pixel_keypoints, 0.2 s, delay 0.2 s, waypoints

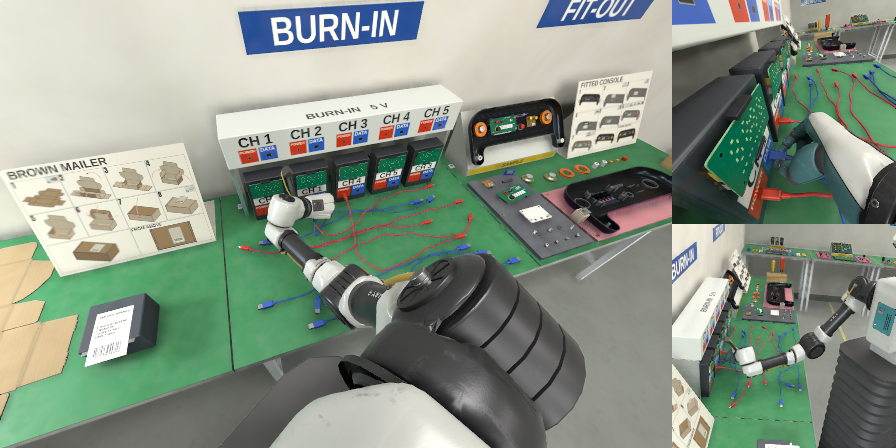R -49 -75 906, -7 -5 100, 99 -12 6, 1, tips 13 36 123, 16 59 126, 7 45 63, -10 43 56, -22 41 51. Base. Head -49 49. Camera 688, 2 -65 -76

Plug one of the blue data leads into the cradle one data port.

R485462503482464503486464503t500508498i502491497m500500500r500500500l501499502 B500500500
